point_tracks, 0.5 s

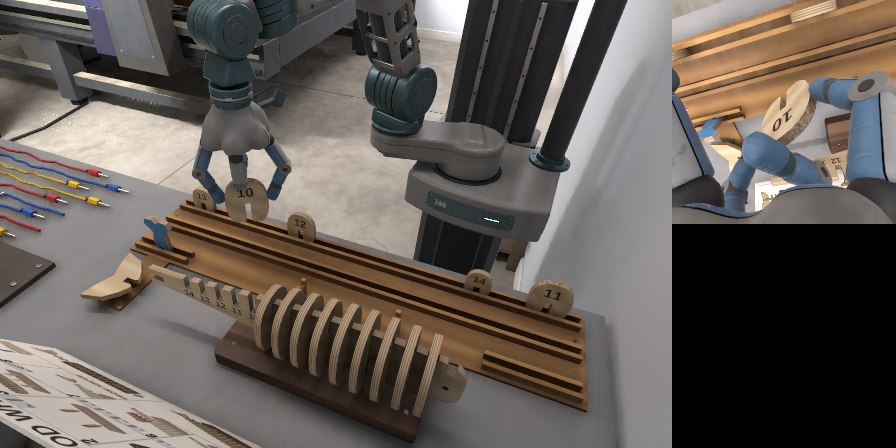R -155 -54 731, -3 78 63, 12 63 -77, 84, tips 0 -126 136, 46 0 158, 0 -23 98, -40 0 160. Base. Camera 578, 3 -78 -63
0: (234.6, 125.4, 0.656)
1: (244.2, 174.3, 0.771)
2: (241.6, 209.5, 0.691)
3: (0.000, -0.126, 0.136)
4: (0.046, 0.000, 0.158)
5: (0.000, -0.023, 0.098)
6: (-0.040, 0.000, 0.160)
base: (0.000, 0.000, 0.000)

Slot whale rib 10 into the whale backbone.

0: (234.5, 142.1, 0.532)
1: (223.2, 203.0, 0.635)
2: (267.4, 236.8, 0.579)
4: (0.031, 0.000, 0.154)
5: (0.000, -0.024, 0.099)
6: (-0.027, 0.000, 0.156)
